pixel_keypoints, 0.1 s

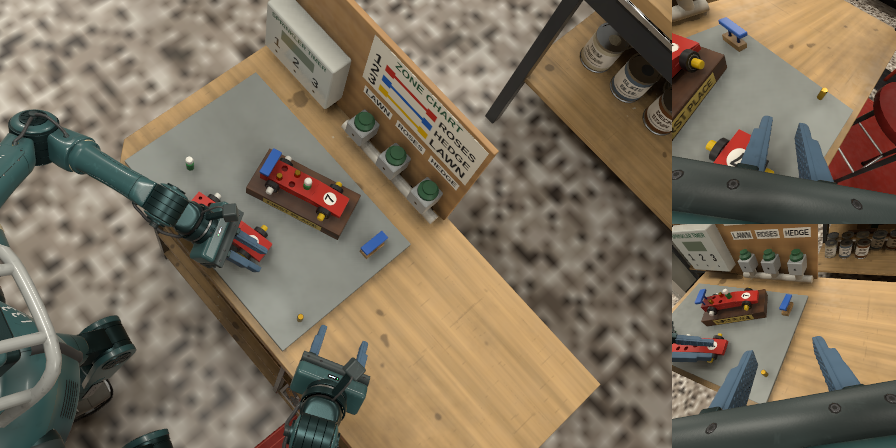R 10 194 1223, 20 -53 83, 93 37 1, 62. L -149 64 1385, 68 46 57, -31 88 -35, 27. Base. Camera 1420, 12 -33 -94

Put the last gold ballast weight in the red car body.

R490752500482660500528687500 L386537496430599495439566495 B500500500
